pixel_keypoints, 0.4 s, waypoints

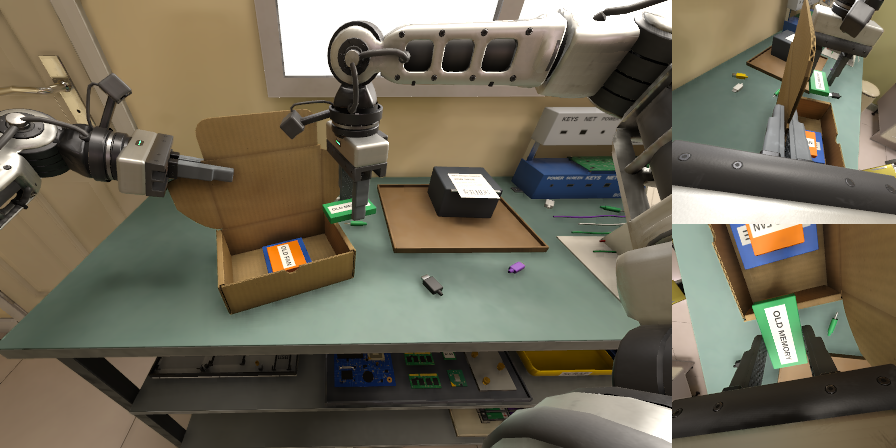R 26 -33 434, 0 79 62, -35 -57 74, 41. L -173 -80 409, 88 7 47, 36 58 -74, 2. Base. Head -28 38. Camera 1141, 0 -79 -61

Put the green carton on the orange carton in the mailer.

R451385480463507486455478480 L293402502389427506388419498 B500500500 E501500
